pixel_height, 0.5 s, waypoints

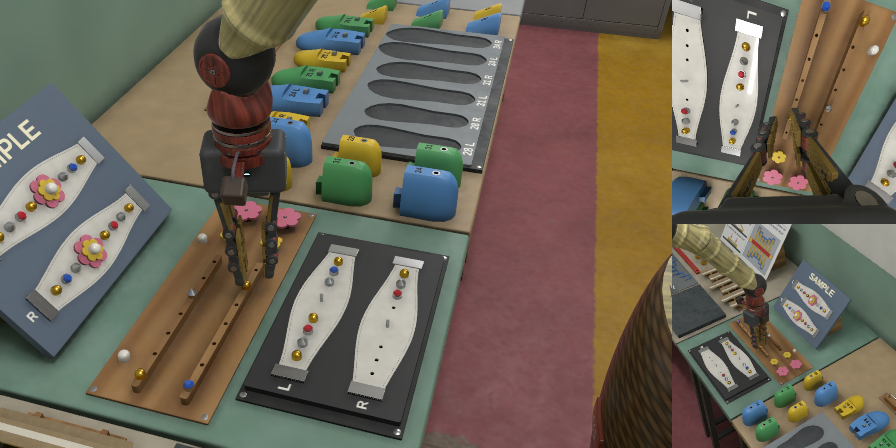R -103 592 679, 0 100 0, -100 0 -2, 21. Camera 651, 0 62 79, 100 0 0

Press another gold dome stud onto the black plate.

R244263056500499500500
